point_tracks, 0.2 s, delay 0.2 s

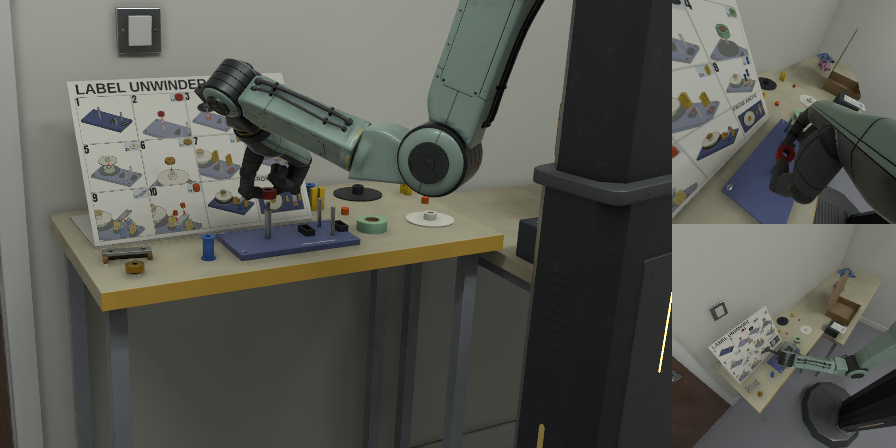R -118 -46 1540, -20 83 52, 79 -17 58, 13, tips 22 34 129, 24 77 131, 9 54 76, -14 52 67. Base. Camera 1372, 4 -95 -31
0: (279.0, 135.8, 1.478)
1: (259.3, 197.8, 1.531)
2: (275.0, 195.0, 1.550)
3: (0.022, 0.034, 0.129)
4: (0.024, 0.077, 0.131)
5: (0.009, 0.054, 0.076)
6: (-0.014, 0.052, 0.067)
base: (0.000, 0.000, 0.000)

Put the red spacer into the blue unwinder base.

0: (279.7, 144.0, 1.485)
1: (262.7, 204.7, 1.541)
2: (272.2, 203.0, 1.553)
3: (0.023, 0.043, 0.125)
4: (0.025, 0.065, 0.126)
base: (0.000, 0.000, -0.001)
